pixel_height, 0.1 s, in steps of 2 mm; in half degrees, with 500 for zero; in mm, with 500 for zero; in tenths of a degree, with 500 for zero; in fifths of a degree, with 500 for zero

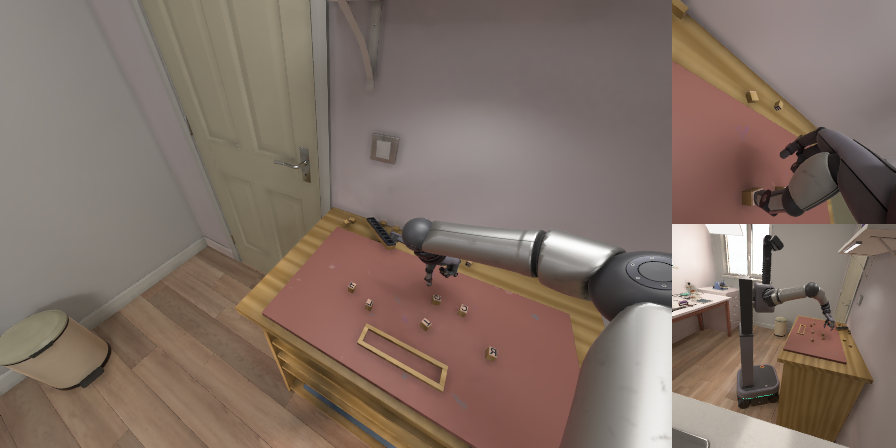R 268 506 380, 8 98 -17, 91 0 41, 31, tips 13 9 104, 13 69 105, 5 37 62, -9 34 55. Base. Head 0 40. Camera 1441, 0 64 76, 100 0 0

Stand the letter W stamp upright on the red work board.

R442260464530520510499t500500500i500500500m500500500r500500500 B500500500 E500500
